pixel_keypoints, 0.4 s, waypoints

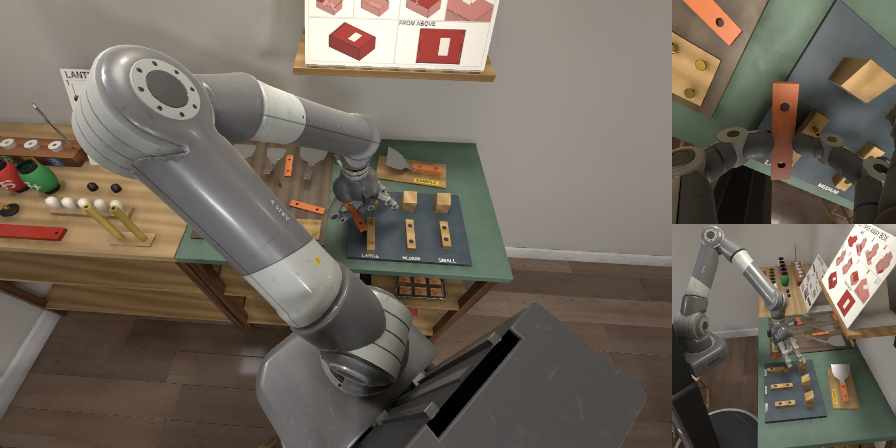R 54 -28 851, 5 54 84, 90 -38 19, 16, tips 0 -22 158, 30 110 168, 0 17 160, -30 111 168. Base. Head -40 56. Camera 771, 0 -56 -83

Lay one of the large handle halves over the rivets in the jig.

R529446501524489503532488495t500501499m500498499r500500500 B500500500
